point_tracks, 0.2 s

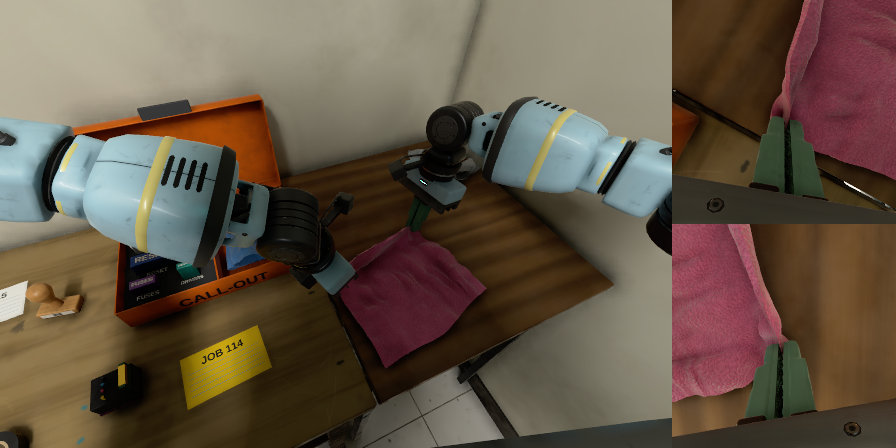R 159 0 615, -15 75 65, -54 -61 58, 2. L 3 93 532, 28 43 86, 65 57 -50, 3. Base. Head -6 49. Camera 1304, 0 -66 -75
0: (434.4, 172.4, 0.537)
1: (416.8, 226.1, 0.608)
2: (409.3, 219.5, 0.621)
10: (313.6, 252.0, 0.429)
11: (340.9, 280.2, 0.526)
12: (332.7, 271.7, 0.537)
base: (0.000, 0.000, 0.000)
head: (-0.099, 0.850)

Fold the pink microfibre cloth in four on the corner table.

0: (435.0, 172.0, 0.537)
1: (417.4, 225.8, 0.608)
2: (409.6, 219.0, 0.621)
10: (313.8, 251.8, 0.428)
11: (341.2, 280.1, 0.525)
12: (332.6, 271.3, 0.537)
